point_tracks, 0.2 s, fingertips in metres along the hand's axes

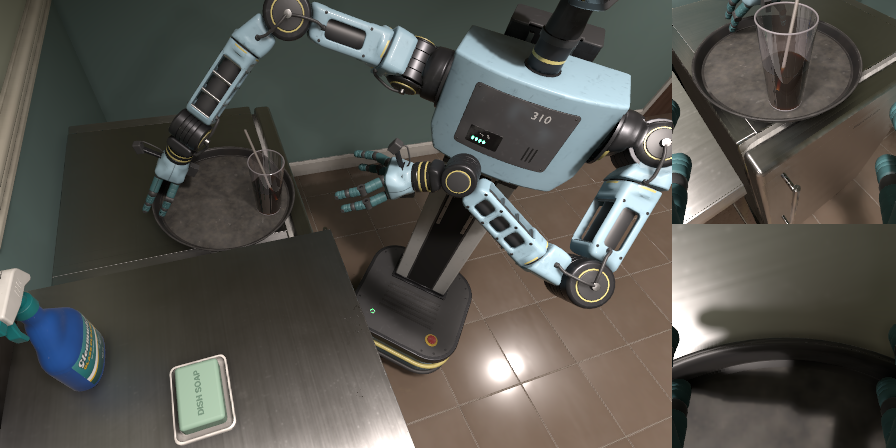R -434 -86 969, -57 52 63, -5 -80 60, 112, tips 18 -66 131, 19 66 131, -19 66 131, -19 -67 131. L 37 -93 829, -89 -1 46, 32 -73 60, 112, tips 19 67 131, 19 -66 131, -19 -66 131, -19 66 131. Camera 785, 10 -61 -79
0: (175.1, 158.4, 0.893)
1: (153.8, 209.1, 0.929)
2: (165.4, 169.6, 1.008)
3 thumb: (0.018, -0.066, 0.131)
4 index: (0.019, 0.066, 0.131)
5 middle: (-0.019, 0.066, 0.131)
6 ring: (-0.019, -0.067, 0.131)
10: (407.5, 176.7, 0.774)
11: (360.9, 159.7, 0.869)
12: (343.0, 201.0, 0.789)
13 thumb: (0.019, 0.067, 0.131)
14 index: (0.019, -0.066, 0.131)
15 middle: (-0.019, -0.066, 0.131)
16 ring: (-0.019, 0.066, 0.131)

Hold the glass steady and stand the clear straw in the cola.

0: (167.6, 154.4, 0.884)
1: (146.0, 205.7, 0.920)
2: (158.5, 166.1, 0.999)
4 index: (0.019, 0.065, 0.131)
6 ring: (-0.019, -0.066, 0.131)
10: (407.2, 176.9, 0.774)
11: (360.7, 159.9, 0.869)
12: (342.7, 201.2, 0.789)
